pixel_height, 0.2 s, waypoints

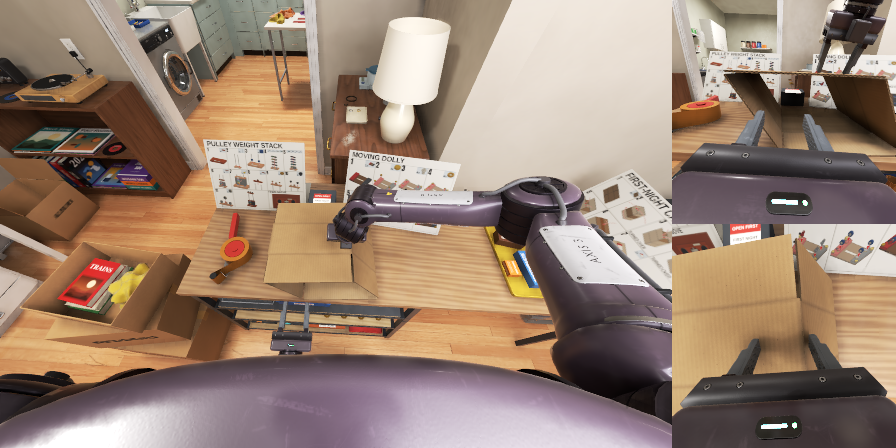R 24 631 400, -7 90 43, 100 7 0, 70. L -121 708 197, 3 -8 100, 100 5 -2, 55. Base. Head 0 54. Camera 811, 0 81 58, 100 0 0

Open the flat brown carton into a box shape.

R363233202500500511499 L296305104499501499500 B500500499 E499500
